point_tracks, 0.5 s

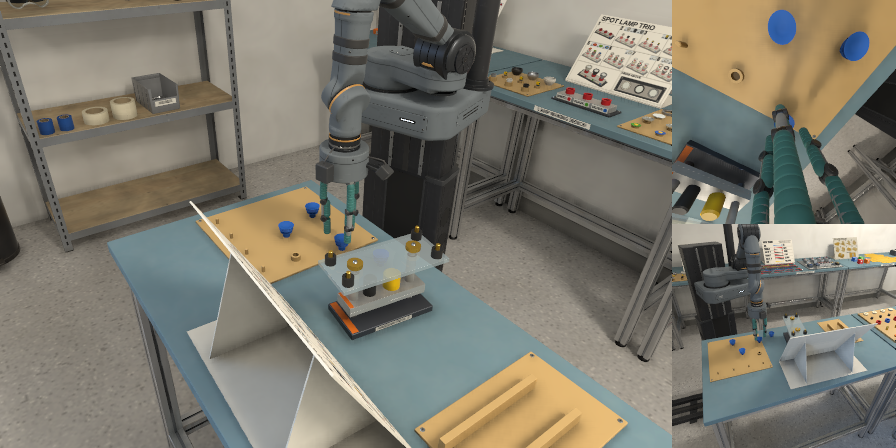R 13 11 1148, -2 84 54, -35 -51 79, 50. Base. Camera 678, 2 -84 -54
0: (342.4, 179.6, 1.084)
1: (346.8, 236.5, 1.121)
2: (335.5, 220.1, 1.176)
base: (0.000, 0.000, 0.000)

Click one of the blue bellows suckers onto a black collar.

0: (342.9, 189.7, 1.097)
1: (347.1, 245.5, 1.134)
2: (335.9, 228.9, 1.189)
